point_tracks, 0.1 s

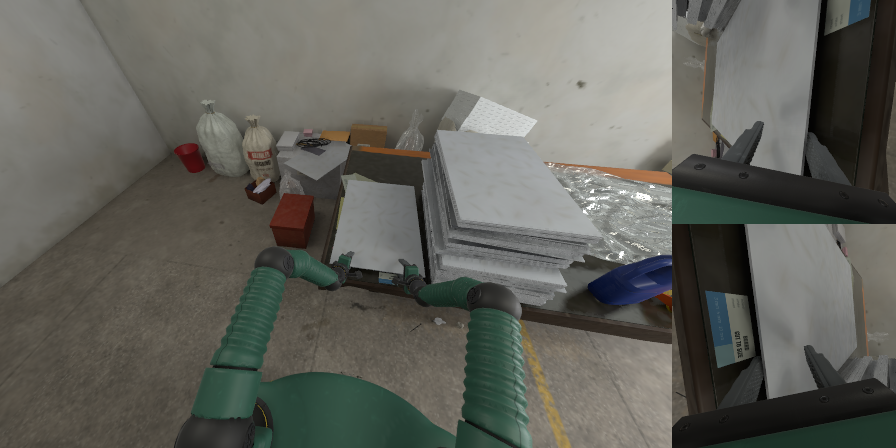R 300 203 1029, -2 -18 98, -1 -98 -18, 60. L 65 171 1059, 30 -14 94, -23 95 21, 60. Base. Camera 939, 0 -67 -74
0: (409.6, 278.1, 0.911)
1: (400.0, 275.3, 1.036)
2: (400.8, 258.8, 1.022)
10: (341.8, 267.4, 0.945)
11: (346.8, 267.0, 1.067)
12: (350.8, 251.4, 1.050)
base: (0.000, 0.000, 0.000)

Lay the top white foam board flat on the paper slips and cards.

0: (409.3, 277.3, 0.902)
1: (400.1, 278.5, 1.024)
2: (400.1, 261.2, 1.020)
10: (342.5, 266.9, 0.936)
11: (346.2, 270.0, 1.055)
12: (350.9, 253.9, 1.048)
